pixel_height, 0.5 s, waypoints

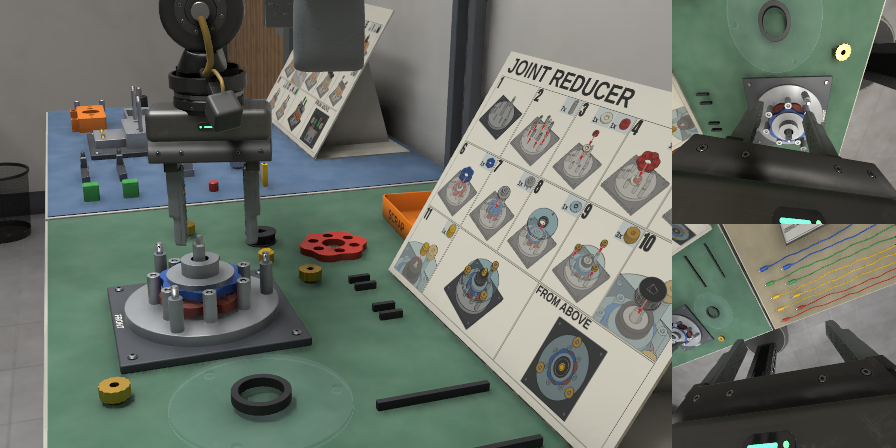R -12 28 308, 0 100 0, 16 0 -99, 110. L -113 271 731, 1 100 0, -100 1 -7, 56. Base. Camera 398, 0 34 94, 100 -1 0

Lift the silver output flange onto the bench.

R303011370 L197246084500500501500 B500500500
